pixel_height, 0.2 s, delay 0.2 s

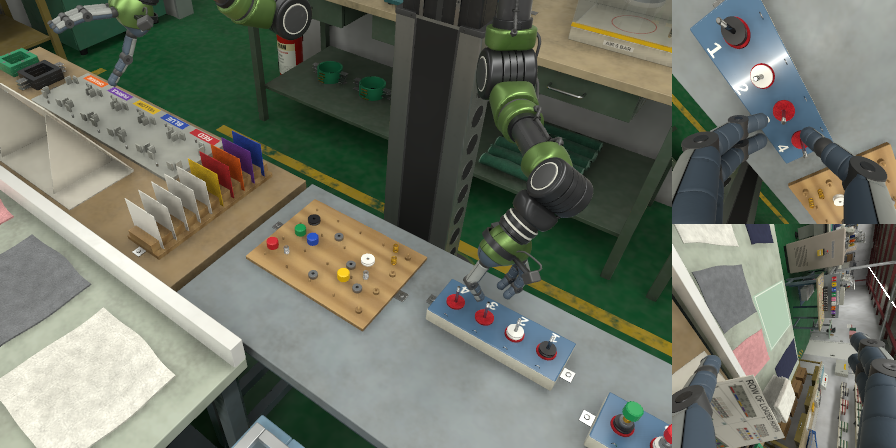R -480 495 994, -71 44 -55, -35 -90 -27, 126, tips 0 -75 146, 12 74 147, -12 74 147. L 273 787 643, 0 100 0, -96 0 -29, 33, tips 0 25 146, 12 -24 147, -12 -24 147. Base. Camera 897, -1 69 72, 100 1 0

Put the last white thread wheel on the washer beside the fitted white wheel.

R087052402i500500500m500500500 L438266097500525500501t500500500i500500500m500500500 B500500500
